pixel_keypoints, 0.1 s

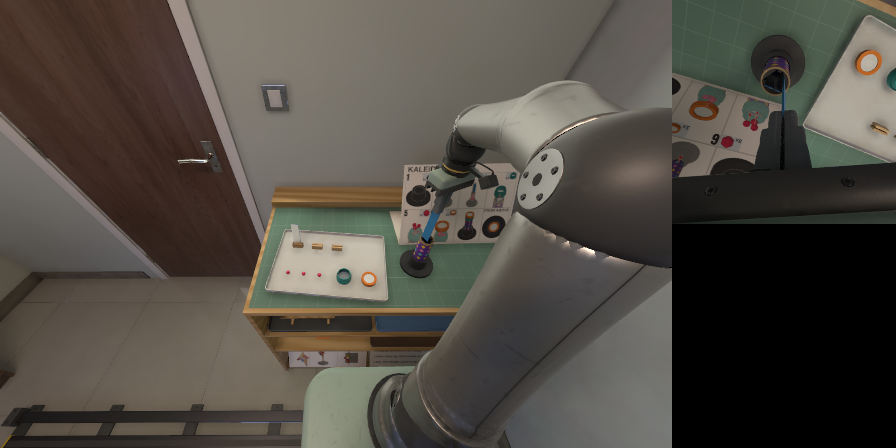R 279 -42 611, 0 70 72, -91 30 -29, 1. Camera 690, 0 -69 -72

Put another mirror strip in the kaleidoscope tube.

R616421507602476504599478508
